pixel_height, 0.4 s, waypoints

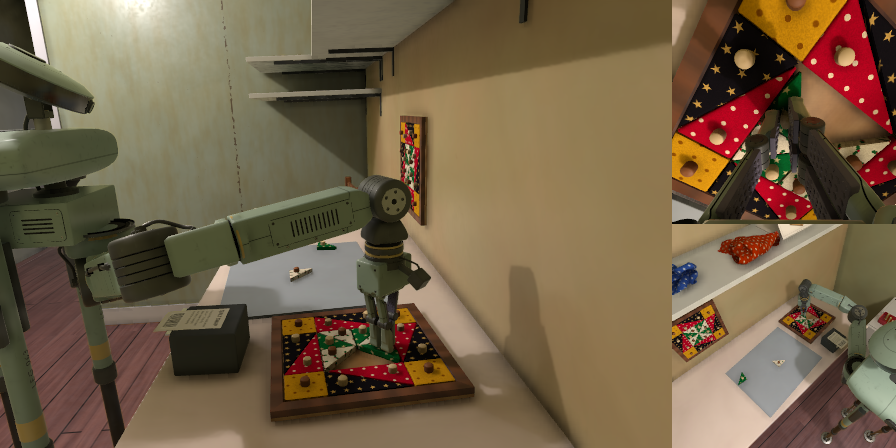R 70 387 699, 0 100 0, -73 0 -69, 8. Base. Camera 426, -1 25 97, 100 4 0

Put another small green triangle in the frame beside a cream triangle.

R384336040501500500515 B500500500
